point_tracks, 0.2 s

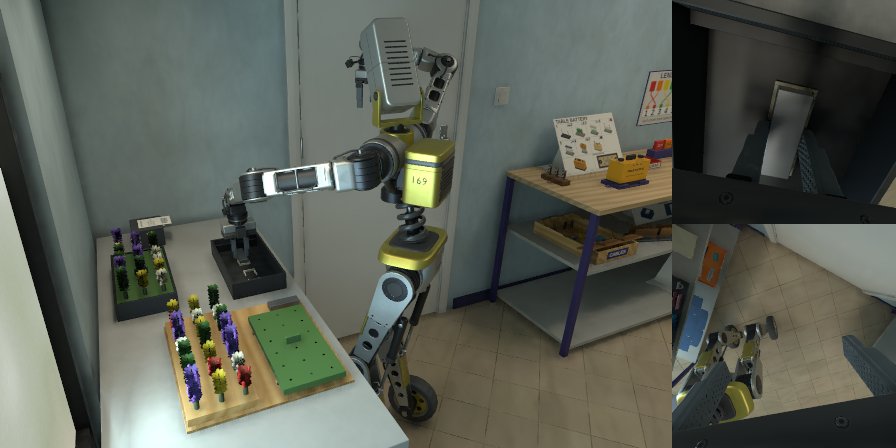R 115 -462 1902, 0 91 41, 45 -37 81, 110. L -328 102 1739, 0 92 40, 92 -17 37, 30. Base. Camera 839, 0 -91 -41
0: (366.2, 67.6, 1.853)
1: (358.2, 103.7, 1.849)
2: (372.1, 97.8, 1.955)
10: (237.0, 220.6, 1.691)
11: (246.9, 251.2, 1.748)
12: (232.7, 253.9, 1.730)
base: (0.000, 0.000, 0.000)

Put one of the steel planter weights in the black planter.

0: (366.3, 67.6, 1.853)
1: (358.3, 103.6, 1.849)
2: (372.1, 97.8, 1.955)
10: (237.0, 220.6, 1.691)
11: (248.6, 250.9, 1.751)
12: (231.0, 254.2, 1.728)
